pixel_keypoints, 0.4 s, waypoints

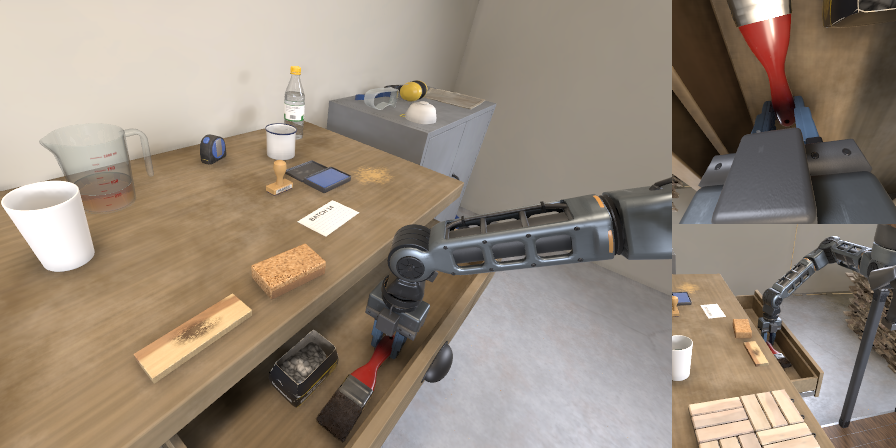R 97 229 639, -10 82 56, -82 -39 43, 30. Camera 562, 10 -82 -56

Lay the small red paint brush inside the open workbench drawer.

R561616507564695500533666512
